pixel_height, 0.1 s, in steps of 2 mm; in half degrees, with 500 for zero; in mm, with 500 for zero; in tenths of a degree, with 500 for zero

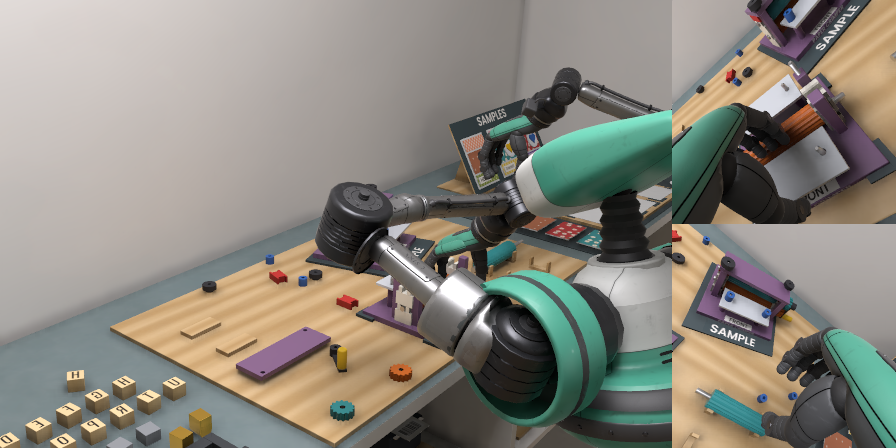R 344 526 1623, 0 100 1, -77 0 63, 43, tips 15 18 124, 21 76 125, 4 76 125, -13 77 122, -27 79 109. L 238 668 1401, 1 100 2, 75 1 -66, 62, tips 15 -8 124, 21 -84 126, 3 -86 125, -13 -83 121, -28 -80 109. Base. Camera 1566, 1 37 93, 100 -2 0

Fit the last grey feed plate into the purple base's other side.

R499194499500500500504t500498500i500502500m500502500r500502500l500502500 L455270465500502500499t500499500i500500500m500502500r500500500l500496500 B500500500
